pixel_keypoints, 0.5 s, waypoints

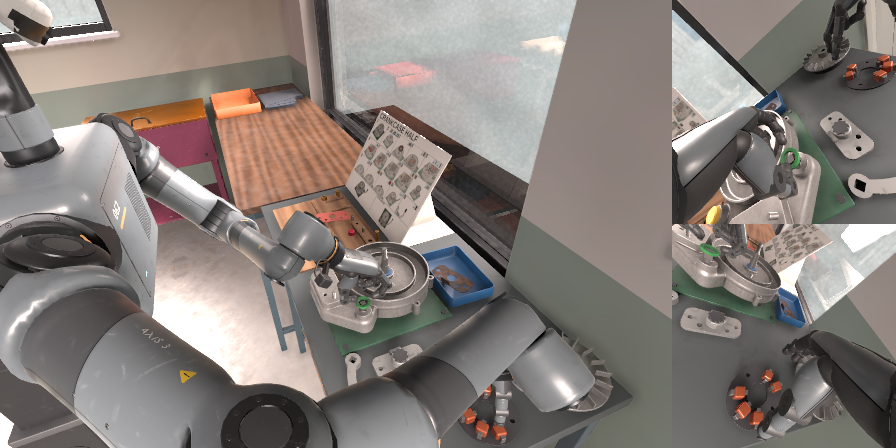R 272 271 623, 8 82 56, 23 -56 79, 96, tips 17 -13 122, 29 106 123, 6 107 125, -13 40 66. L 59 159 782, 7 82 57, -94 25 -25, 15, tips 17 -25 108, 26 -68 109, 6 -44 75, -13 -40 66. Base. Camera 702, -8 -81 -58

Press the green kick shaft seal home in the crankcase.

R670668500t500500500i500500500m500500500r500500500 L525545500521612501532606499t500495500i500506500m500500500r500500500
